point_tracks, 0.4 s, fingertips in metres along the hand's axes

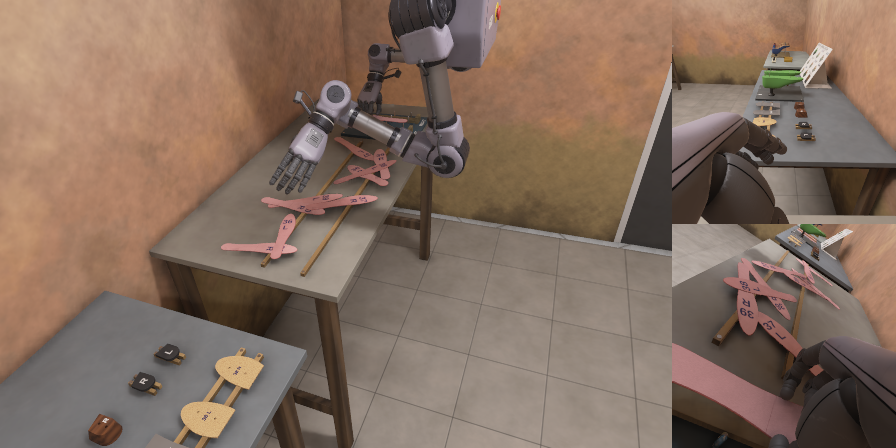R 150 -409 1851, 14 82 55, -53 53 -66, 19, tips 15 22 108, 23 69 110, 5 44 69, -12 41 61, -27 39 55. L -132 -129 1180, -54 66 52, 13 -55 83, 96, tips 15 12 123, 26 -105 124, 5 -106 125, -16 -106 122, -40 -102 103. Base. Camera 1628, -9 -81 -58
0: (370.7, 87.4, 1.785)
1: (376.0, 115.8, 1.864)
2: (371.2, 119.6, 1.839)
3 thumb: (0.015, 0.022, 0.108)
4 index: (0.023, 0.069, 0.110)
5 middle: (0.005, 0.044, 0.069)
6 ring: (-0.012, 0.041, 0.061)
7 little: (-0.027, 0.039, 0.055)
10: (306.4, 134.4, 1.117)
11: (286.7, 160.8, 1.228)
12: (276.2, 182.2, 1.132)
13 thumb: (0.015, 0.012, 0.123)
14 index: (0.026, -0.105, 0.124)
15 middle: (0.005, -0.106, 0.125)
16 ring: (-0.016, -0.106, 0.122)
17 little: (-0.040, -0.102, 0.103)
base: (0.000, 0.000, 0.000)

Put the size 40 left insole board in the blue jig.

0: (371.0, 93.1, 1.801)
1: (375.4, 121.8, 1.874)
2: (372.6, 124.2, 1.858)
3 thumb: (0.016, 0.026, 0.107)
4 index: (0.023, 0.065, 0.108)
6 ring: (-0.011, 0.041, 0.061)
7 little: (-0.027, 0.038, 0.056)
10: (306.4, 134.4, 1.117)
11: (286.7, 160.7, 1.228)
12: (276.1, 182.2, 1.132)
